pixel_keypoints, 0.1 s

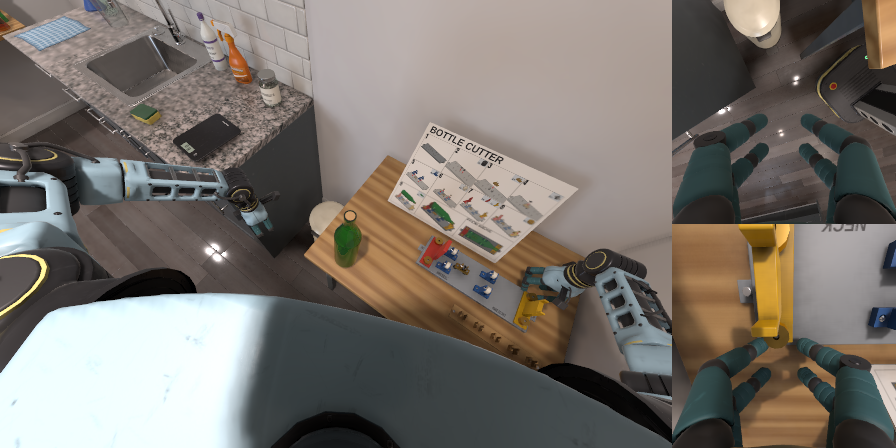R 612 196 691, 1 45 89, -80 -53 27, 28, tips 19 -23 131, 19 21 130, -19 23 131, -19 -23 131. L -245 3 749, 0 44 90, 53 76 -37, 33, tips 19 25 131, 19 -25 131, -19 -25 131, -19 25 131. Base. Camera 743, 0 -45 -90

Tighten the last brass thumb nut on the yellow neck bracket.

R730588490703608490684591493t500500500i500502500m500500500r500500500 L414473499429509500423491500i500500500m500500499r500500500 B500500500
